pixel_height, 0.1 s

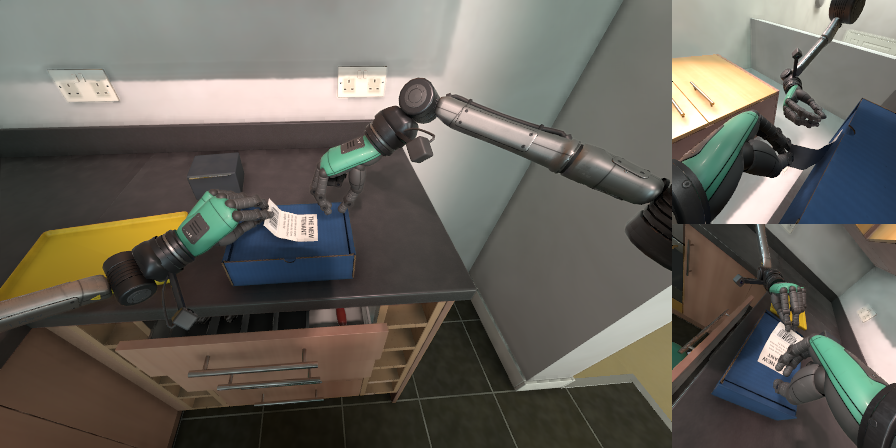R 1 323 391, -11 99 -1, -99 -11 -2, 10, tips 15 35 124, 24 61 125, 6 60 125, -10 40 66, -21 39 59. L -131 326 373, 56 38 74, -54 84 -2, 0, tips 16 -40 124, 23 -50 125, 6 -49 125, -10 -42 57, -22 -41 52. Base. Head -5 39. Camera 452, 0 69 73, 100 -1 0

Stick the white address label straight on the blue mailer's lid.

R315212117501501492490t501509497i499495499m500495498r500500499l500500499 L262217114499500507500t502493498i499503499m500503498r500500500l500500500 B500500500
